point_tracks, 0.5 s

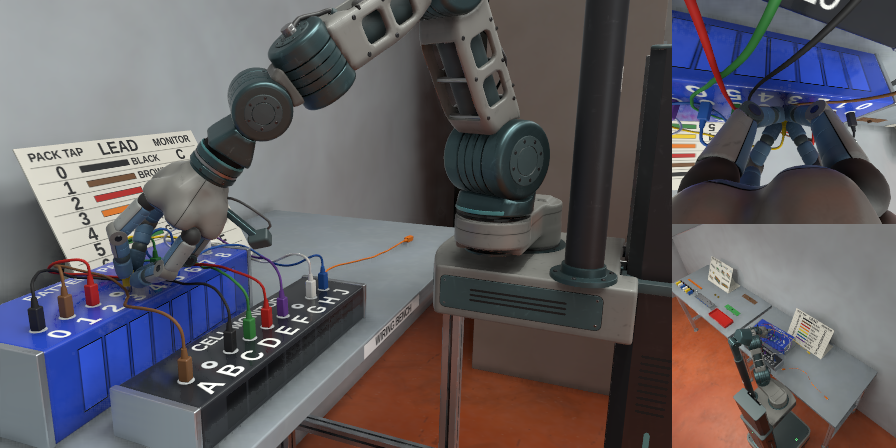R -246 58 749, -61 75 25, -66 -30 -69, 5, tips 0 -7 156, 9 0 157, 0 17 156, -17 0 156. Base. Camera 360, -1 -97 -23
0: (191.0, 196.7, 0.719)
1: (147.2, 272.0, 0.758)
2: (129.4, 267.1, 0.741)
3: (0.000, -0.007, 0.156)
4: (0.009, 0.000, 0.157)
5: (0.000, 0.017, 0.156)
6: (-0.017, 0.000, 0.156)
base: (0.000, 0.000, 0.000)

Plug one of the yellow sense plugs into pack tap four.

0: (194.4, 191.5, 0.733)
1: (149.6, 265.2, 0.771)
2: (135.8, 261.2, 0.757)
3: (0.000, 0.013, 0.143)
4: (-0.023, 0.000, 0.133)
5: (0.000, -0.012, 0.136)
6: (0.012, 0.000, 0.136)
